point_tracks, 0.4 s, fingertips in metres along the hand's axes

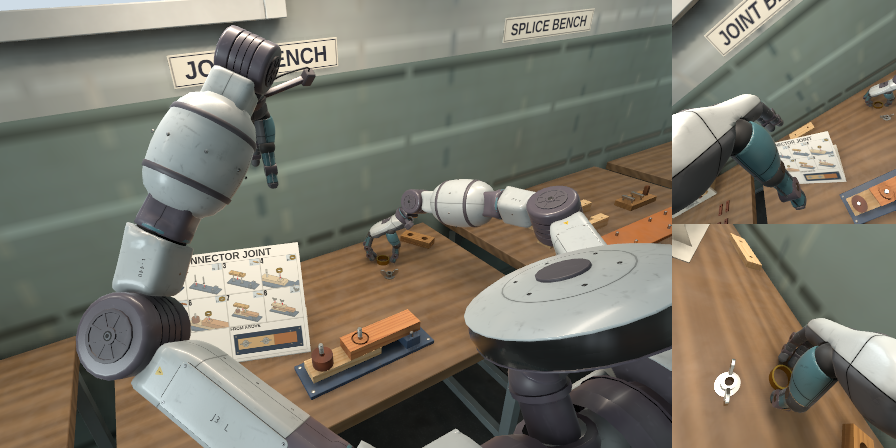R 168 116 1481, 7 88 47, -91 -13 39, 54, tips 21 20 153, 34 95 155, 9 95 155. L -155 -113 852, 7 88 47, 45 40 -80, 119, tips 21 14 152, 30 -130 154, 6 -130 154. Base. Camera 1702, -7 -88 -48
0: (381.3, 226.1, 1.425)
1: (391.8, 257.1, 1.467)
2: (372.0, 253.7, 1.495)
3 thumb: (0.021, 0.020, 0.153)
4 index: (0.034, 0.095, 0.155)
5 middle: (0.009, 0.095, 0.155)
10: (250.4, 109.7, 0.795)
11: (270.9, 178.7, 0.796)
12: (250.5, 159.1, 0.907)
13 thumb: (0.021, 0.014, 0.152)
14 index: (0.030, -0.130, 0.154)
15 middle: (0.006, -0.130, 0.154)
base: (0.000, 0.000, 0.000)

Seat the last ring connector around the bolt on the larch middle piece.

0: (381.2, 227.6, 1.428)
1: (391.6, 258.5, 1.470)
2: (371.9, 255.1, 1.499)
3 thumb: (0.021, 0.021, 0.153)
4 index: (0.034, 0.095, 0.154)
5 middle: (0.009, 0.095, 0.154)
10: (250.3, 109.7, 0.795)
11: (270.9, 178.7, 0.796)
12: (250.5, 159.1, 0.907)
